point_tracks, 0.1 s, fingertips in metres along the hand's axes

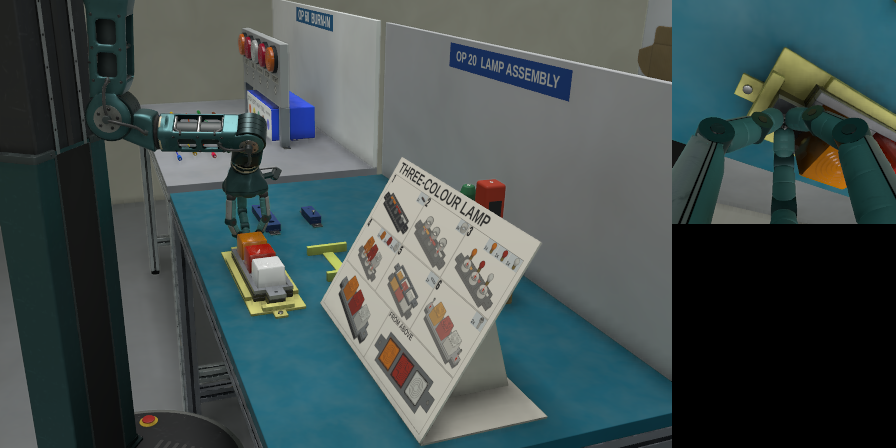R -190 24 1538, 1 96 29, 32 27 -91, 5, tips 0 -10 153, 9 5 152, -10 6 152. Base. Camera 608, 1 -94 -35
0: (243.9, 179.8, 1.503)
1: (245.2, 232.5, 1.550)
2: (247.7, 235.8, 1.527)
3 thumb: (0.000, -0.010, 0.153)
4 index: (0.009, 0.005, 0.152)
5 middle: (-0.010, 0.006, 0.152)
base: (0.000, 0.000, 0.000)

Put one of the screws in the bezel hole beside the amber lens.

0: (243.5, 180.3, 1.503)
1: (245.1, 233.4, 1.547)
2: (247.1, 236.0, 1.529)
3 thumb: (0.000, -0.005, 0.150)
4 index: (0.003, 0.002, 0.149)
5 middle: (-0.004, 0.002, 0.149)
